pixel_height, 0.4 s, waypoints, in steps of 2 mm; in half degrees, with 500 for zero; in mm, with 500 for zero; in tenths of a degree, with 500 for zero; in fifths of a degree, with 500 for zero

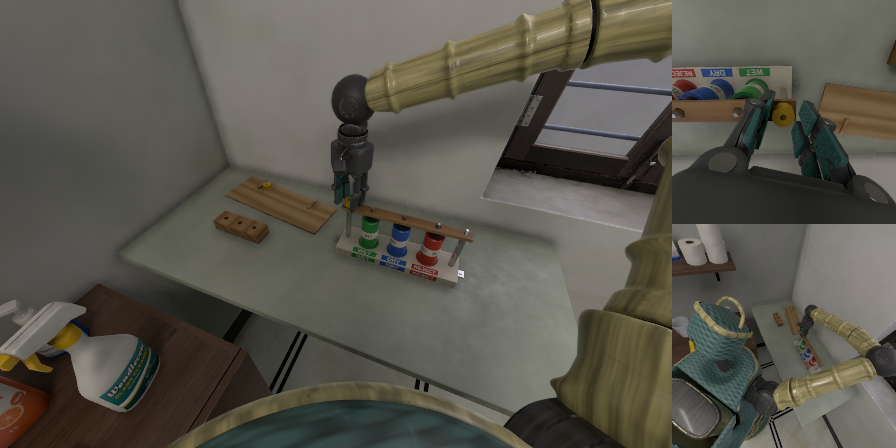R 34 404 520, 0 100 0, -78 0 63, 34. Base. Head -13 44. Camera 1464, 0 69 72, 100 0 0

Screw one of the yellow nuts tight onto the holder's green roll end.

R349197530500403499500 B500500500
